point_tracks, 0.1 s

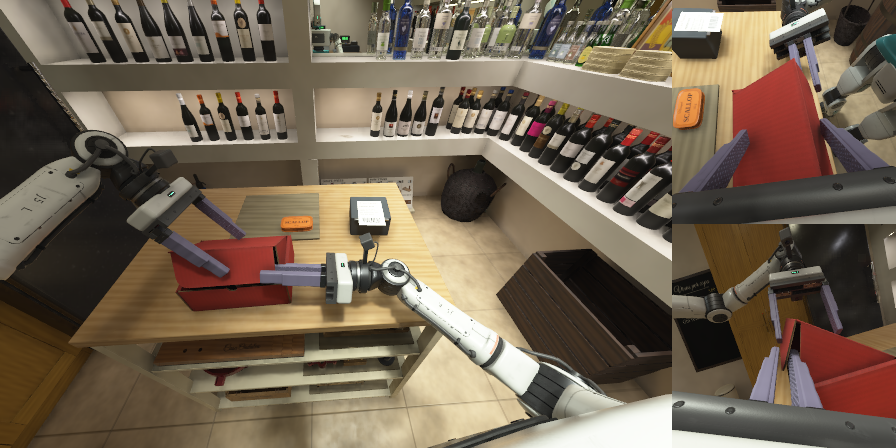R -139 101 457, -100 -5 -7, -5 -29 96, 16. L -229 57 487, 59 65 48, 6 56 -83, 109. Base. Head -14 42. Camera 503, 0 -74 -67
0: (325.9, 274.1, 0.465)
1: (264.9, 277.0, 0.440)
2: (269.1, 268.1, 0.474)
10: (178.4, 211.9, 0.429)
11: (218.5, 271.0, 0.433)
12: (238.3, 231.5, 0.540)
base: (0.000, 0.000, 0.000)
head: (-0.243, 0.732)

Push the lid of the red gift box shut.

0: (325.7, 273.6, 0.466)
1: (264.9, 276.6, 0.441)
2: (269.2, 267.6, 0.476)
10: (179.2, 212.4, 0.431)
11: (218.8, 271.2, 0.435)
12: (238.6, 232.4, 0.541)
